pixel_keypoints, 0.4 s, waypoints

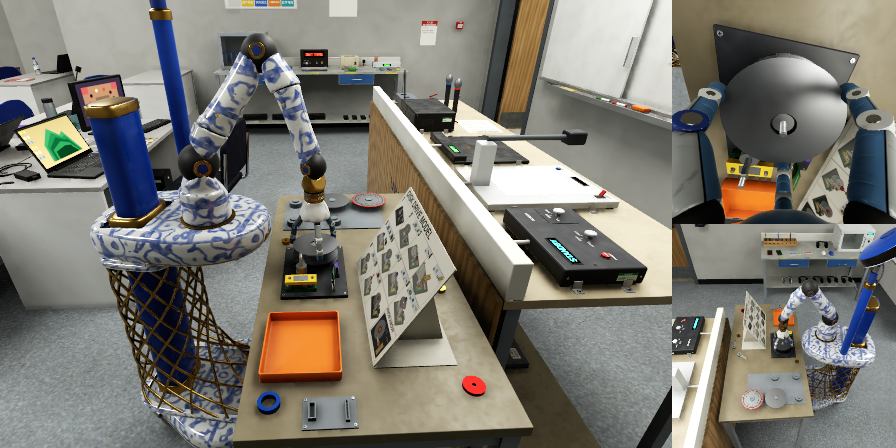R -63 60 1239, 0 88 47, 96 14 -26, 133, tips 0 -76 148, 64 37 148, -65 36 148. Base. Camera 1512, 0 -88 -47

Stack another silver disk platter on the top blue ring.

R478477502458525500500535503t500514503i485490503m516490503 B500500500
